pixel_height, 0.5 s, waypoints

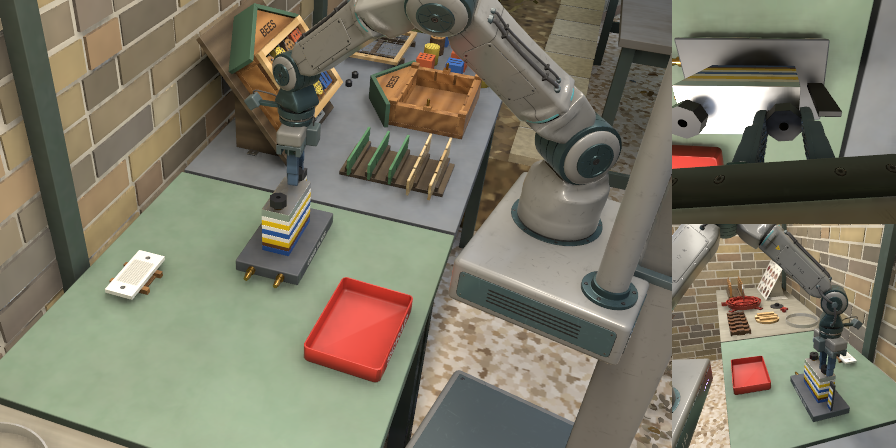R -44 793 1229, 1 100 0, 21 0 98, 31. Base. Camera 944, 3 60 80, 100 -5 0

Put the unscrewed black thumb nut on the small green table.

R295173152499374500490 B500500500
